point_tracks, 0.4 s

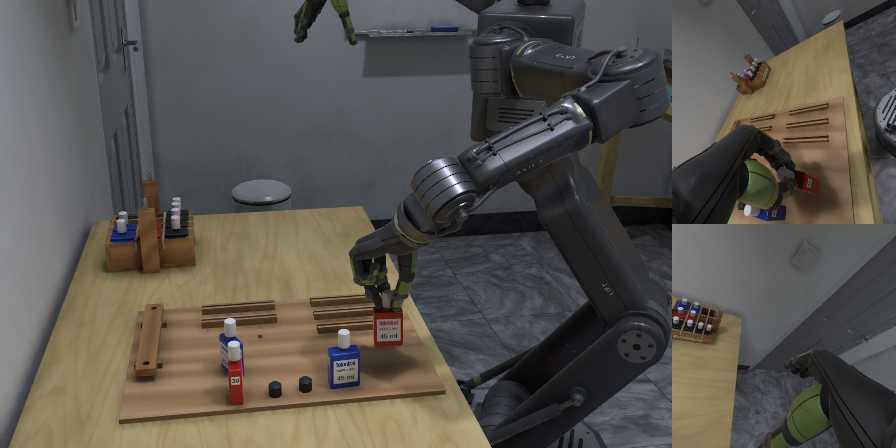R -21 -380 1557, 0 93 37, -93 -13 33, 96, tips 15 -12 123, 21 106 124, 4 106 125, -13 107 122, -28 104 102. L 74 106 1088, 1 92 38, 68 27 -68, 8, tips 16 -34 124, 23 -57 125, 6 -57 126, -10 -40 61, -21 -40 55. Base. Camera 611, 0 -93 -37
0: (324.3, -24.5, 1.512)
1: (351.3, 38.5, 1.537)
2: (298.6, 35.6, 1.576)
3: (0.015, -0.012, 0.123)
4: (0.021, 0.106, 0.124)
5: (0.004, 0.106, 0.125)
6: (-0.013, 0.107, 0.122)
7: (-0.028, 0.104, 0.102)
10: (388.4, 219.2, 1.042)
11: (394.3, 300.4, 1.078)
12: (380.1, 293.8, 1.097)
13: (0.016, -0.034, 0.124)
14: (0.023, -0.057, 0.125)
15: (0.006, -0.057, 0.126)
16: (-0.010, -0.040, 0.061)
17: (-0.021, -0.040, 0.055)
base: (0.000, 0.000, 0.000)

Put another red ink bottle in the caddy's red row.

0: (323.5, -24.3, 1.512)
1: (350.7, 38.7, 1.537)
2: (298.0, 35.9, 1.576)
10: (335.5, 191.2, 1.101)
11: (340.5, 267.8, 1.141)
12: (331.1, 263.8, 1.154)
13: (0.016, -0.043, 0.122)
14: (0.023, -0.053, 0.125)
15: (0.006, -0.052, 0.124)
16: (-0.010, -0.041, 0.057)
17: (-0.021, -0.040, 0.053)
